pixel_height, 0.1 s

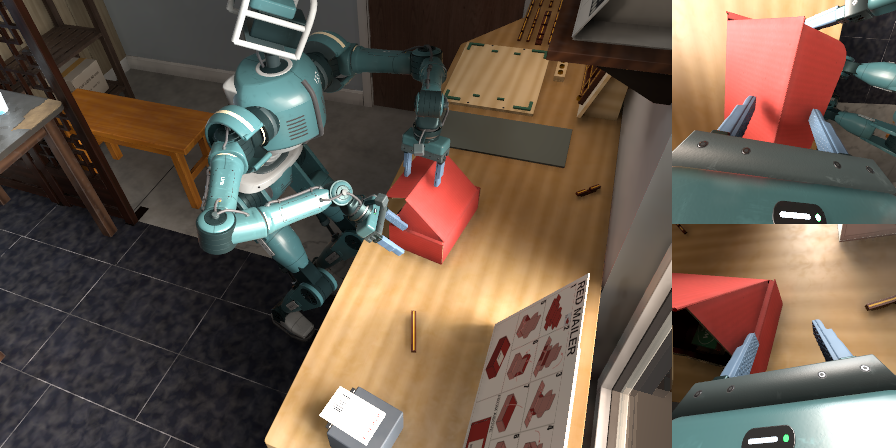R 62 1049 921, 71 69 -14, -20 0 -98, 76. L 131 967 1057, -8 99 -11, -84 0 54, 75. Base. Camera 1145, -7 73 68, 100 10 0

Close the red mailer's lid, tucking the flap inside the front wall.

R399239087500500500501 L421175178500500500499 B500500500
